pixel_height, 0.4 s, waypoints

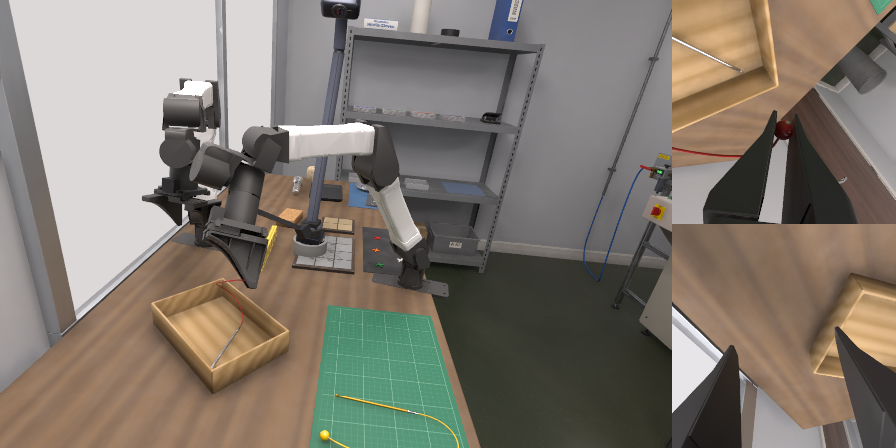R -294 360 798, -5 99 -15, 95 1 -30, 75. L -114 356 566, -7 80 -60, 42 -52 -74, 12. Camera 511, 3 38 92, 100 -9 0

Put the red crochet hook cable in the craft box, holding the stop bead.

R193223151500500500500 L238319079510498493497
